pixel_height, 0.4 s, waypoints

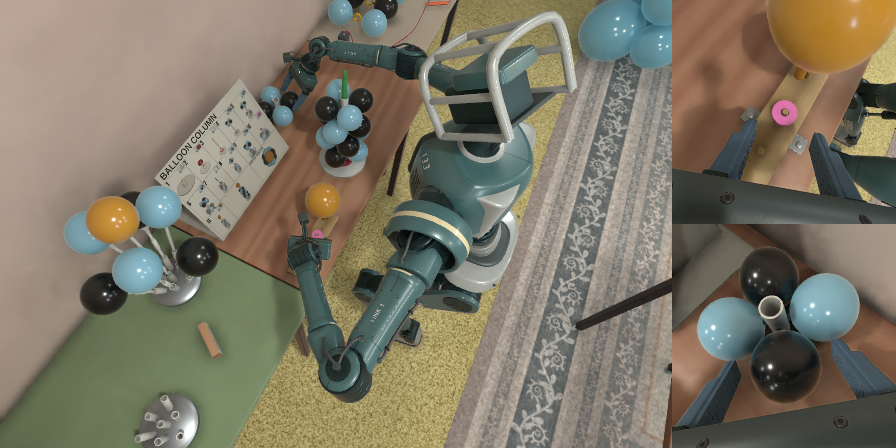R -159 1092 1065, -53 80 -28, -46 0 89, 91. L -59 1070 499, 7 80 59, 99 0 -12, 54. Base. Camera 1144, 0 89 46, 100 0 0

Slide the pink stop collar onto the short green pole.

R289100037500500499477 L313239075 B499500500
